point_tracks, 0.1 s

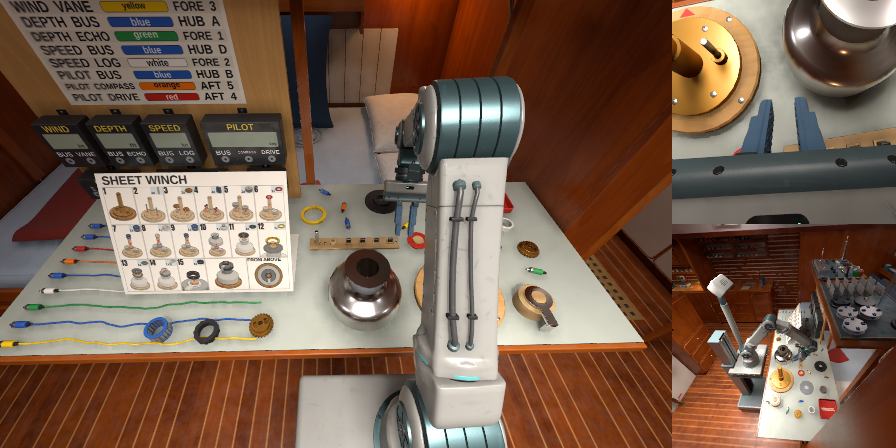R 167 16 698, -4 98 20, -100 -6 6, 20. Base. Head -1 47. Camera 647, 0 -68 -73
0: (407.7, 180.3, 0.673)
1: (411.3, 230.1, 0.696)
2: (395.0, 229.2, 0.699)
base: (0.000, 0.000, 0.000)
head: (-0.014, 0.823)

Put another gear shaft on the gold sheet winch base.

0: (386.2, 178.2, 0.685)
1: (389.1, 227.3, 0.708)
2: (373.2, 225.9, 0.711)
